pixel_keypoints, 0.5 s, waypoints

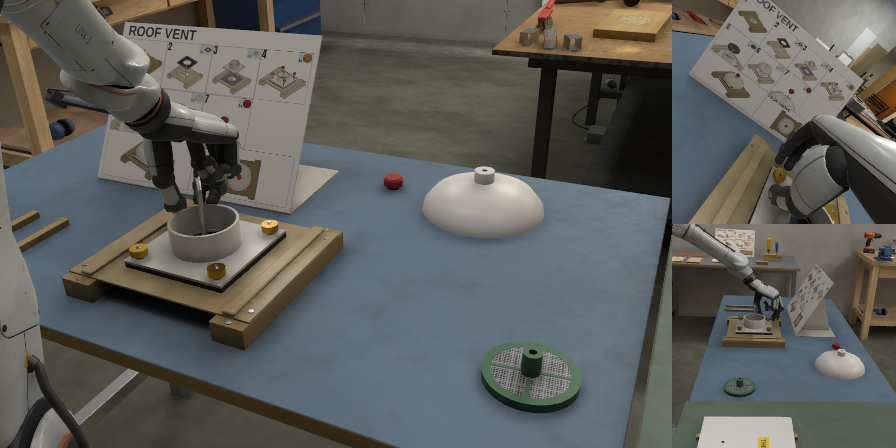R -216 -31 1051, 6 86 51, 44 -48 76, 35, tips 21 38 177, 34 94 178, 9 95 178, -14 58 94, -30 56 84. Base. Camera 526, -4 -88 -47

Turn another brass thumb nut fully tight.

R345360500351477506366460494t500509500i500490501m500490500r500500500l500500500 B500500500
